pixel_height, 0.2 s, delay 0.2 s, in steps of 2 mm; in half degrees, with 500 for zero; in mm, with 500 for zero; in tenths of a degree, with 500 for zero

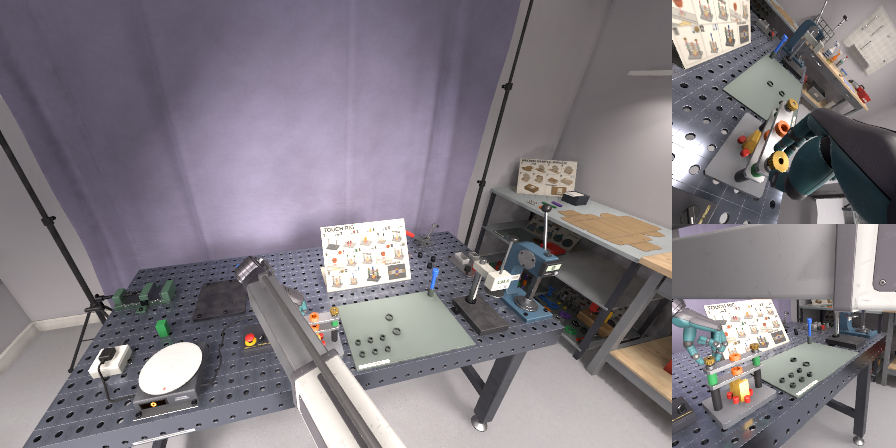R -141 697 654, 1 100 -6, 99 -1 11, 22, tips 14 25 122, 25 61 123, 6 63 123, -8 28 65, -17 31 57. Base. Camera 1720, 0 47 88, 100 0 0

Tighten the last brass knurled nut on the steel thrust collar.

R293315512499511500485t504521493i498490498m500494498r500500498l501500501 B500500500
